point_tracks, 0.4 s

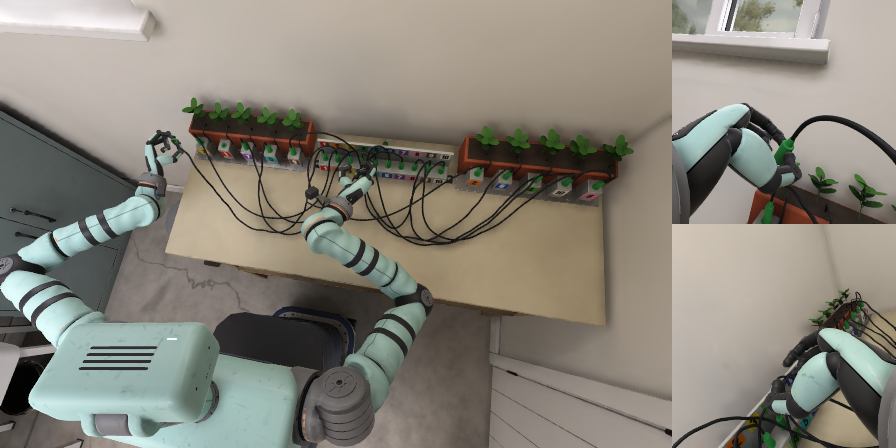R 48 -147 810, -7 -80 59, 97 -19 -13, 11, tips 14 23 90, 14 56 91, 5 36 62. L -417 -225 885, 68 -63 38, 61 77 20, 3, tips 14 -27 90, 15 -47 91, 5 -38 53. Base. Camera 940, -10 -27 -96
0: (360.7, 200.1, 0.739)
1: (348.5, 163.6, 0.812)
2: (361.0, 160.9, 0.808)
3: (0.014, 0.023, 0.090)
4: (0.014, 0.056, 0.091)
5: (0.005, 0.036, 0.062)
10: (135.8, 163.3, 0.838)
11: (179.9, 141.3, 0.887)
12: (173.9, 134.2, 0.882)
13: (0.014, -0.027, 0.090)
14: (0.015, -0.047, 0.091)
15: (0.005, -0.038, 0.053)
base: (0.000, 0.000, 0.000)

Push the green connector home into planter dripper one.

0: (361.0, 200.2, 0.739)
1: (348.7, 163.6, 0.812)
2: (361.3, 160.9, 0.808)
3: (0.014, 0.024, 0.090)
4: (0.013, 0.056, 0.092)
10: (163.8, 152.7, 0.858)
11: (199.0, 124.0, 0.901)
12: (193.1, 120.1, 0.902)
13: (0.016, -0.040, 0.085)
14: (0.018, -0.035, 0.083)
15: (0.005, -0.038, 0.052)
